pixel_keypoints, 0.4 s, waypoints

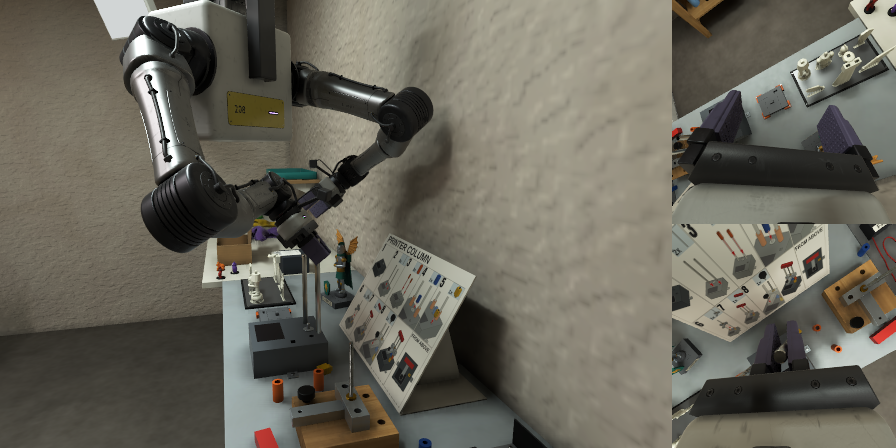R -34 67 916, 64 77 3, -17 18 -97, 11. L -79 -50 1283, -76 65 7, 26 20 95, 94. Camera 505, 0 -98 -18

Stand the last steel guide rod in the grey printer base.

R443490535478547535476551548 L503437500
